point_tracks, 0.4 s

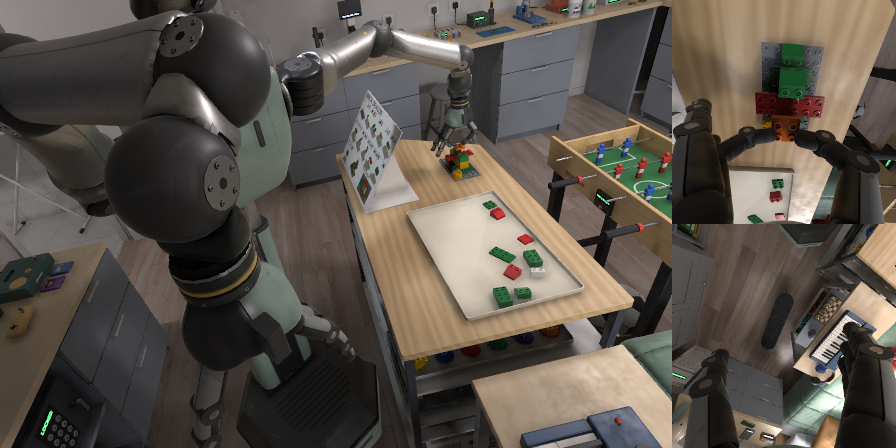R -58 155 391, 17 78 60, 71 -52 47, 126, tips 0 -75 145, 23 74 147, 0 74 147, -23 74 147. L 435 -278 1450, 17 79 59, 97 -23 3, 17, tips 0 20 129, 23 -85 142, 0 -15 131, -23 -84 143. Base. Camera 1631, -17 -78 -60
0: (233.8, 301.9, 0.320)
1: (208.4, 444.6, 0.357)
2: (329.2, 336.0, 0.426)
3: (0.000, -0.075, 0.145)
4: (0.023, 0.074, 0.147)
5: (0.000, 0.074, 0.147)
6: (-0.023, 0.074, 0.147)
10: (458.2, 112.5, 1.379)
11: (462.9, 143.5, 1.450)
12: (452.8, 145.8, 1.450)
13: (0.000, 0.020, 0.129)
14: (0.023, -0.085, 0.142)
15: (0.000, -0.015, 0.131)
16: (-0.023, -0.084, 0.143)
base: (0.000, 0.000, 0.000)

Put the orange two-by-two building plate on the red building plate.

0: (233.2, 302.3, 0.319)
1: (208.0, 445.0, 0.357)
2: (328.9, 336.2, 0.426)
10: (457.8, 114.6, 1.397)
11: (460.4, 145.4, 1.469)
12: (454.5, 146.8, 1.469)
13: (0.000, 0.015, 0.126)
14: (0.023, -0.086, 0.142)
15: (0.000, -0.006, 0.127)
